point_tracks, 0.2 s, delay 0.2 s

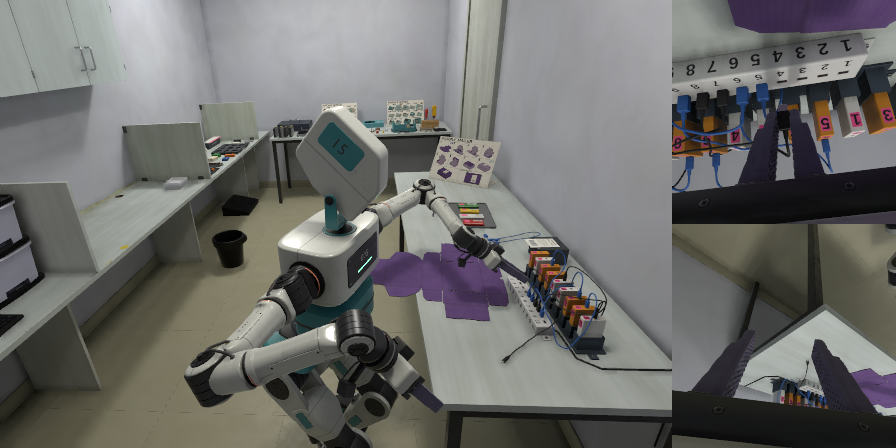R 177 341 807, 56 61 56, -45 -34 82, 70. L 646 183 1373, 83 53 16, 9 -41 91, 15. Base. Camera 860, -6 -91 -40
0: (393.8, 365.5, 0.740)
1: (436.3, 405.6, 0.770)
2: (408.3, 375.4, 0.844)
10: (494.4, 257.7, 1.354)
11: (519.3, 272.9, 1.389)
12: (522.7, 278.2, 1.357)
base: (0.000, 0.000, 0.000)

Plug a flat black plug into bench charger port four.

0: (394.0, 365.5, 0.740)
1: (436.4, 405.6, 0.770)
2: (408.5, 375.3, 0.844)
10: (496.5, 264.7, 1.368)
11: (521.9, 280.6, 1.396)
12: (523.9, 283.7, 1.377)
